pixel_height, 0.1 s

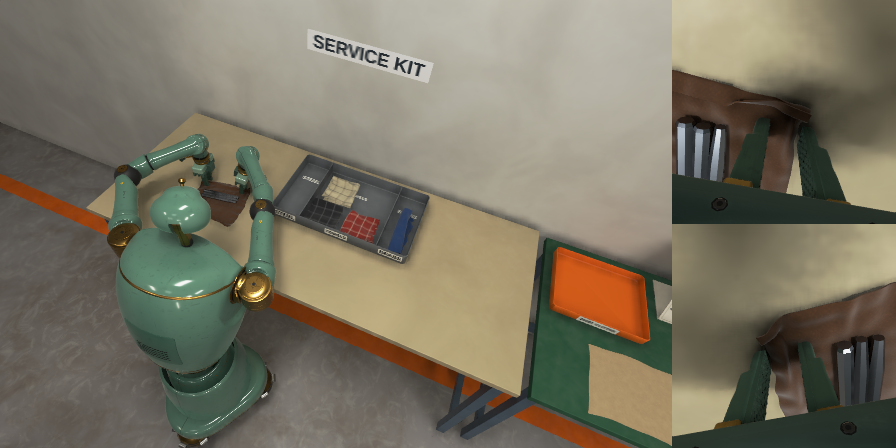R -330 1269 1185, -21 98 5, -23 0 -97, 26. L -492 1271 1226, 2 100 -1, 24 0 97, 26. Base. Camera 1287, 5 78 62, 100 -7 0

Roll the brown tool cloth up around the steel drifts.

R242188013501500501496 L207180011501500500496 B500500500
